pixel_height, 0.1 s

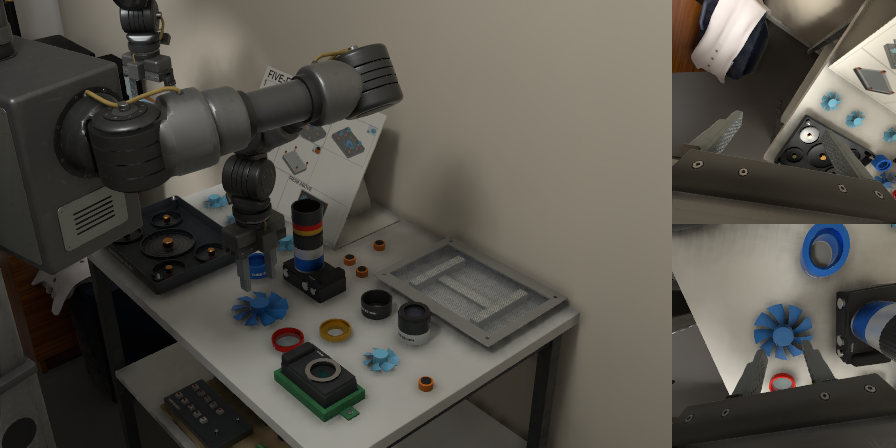R -166 853 1283, 0 100 0, 72 0 69, 48. L -437 709 1786, 0 100 0, 83 0 -55, 110. Base. Camera 929, -1 50 87, 100 3 0

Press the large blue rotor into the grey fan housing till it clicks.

R257277076500501500500 L152105220
